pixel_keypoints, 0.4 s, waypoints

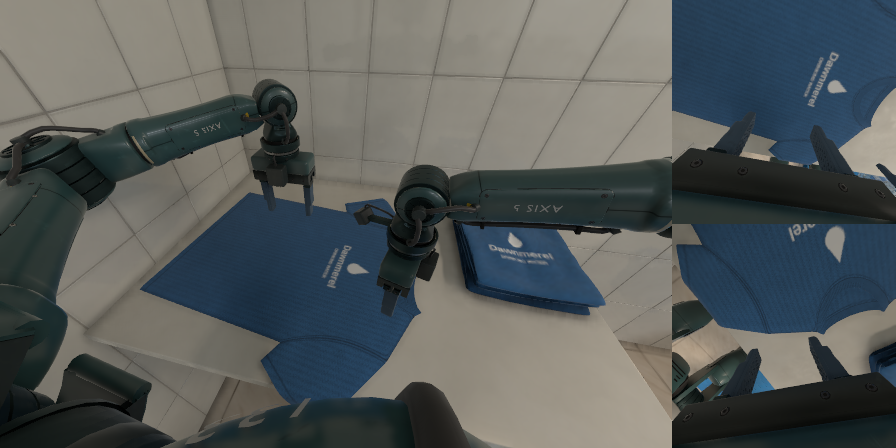R 106 123 435, -1 76 65, 49 -56 67, 66. L -100 -38 525, 0 77 64, 98 14 -16, 75. Base. Head 18 40. Camera 1340, 0 -77 -64

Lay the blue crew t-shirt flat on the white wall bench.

R570548561550640552562586548 L399417575432483593394491535 E500500
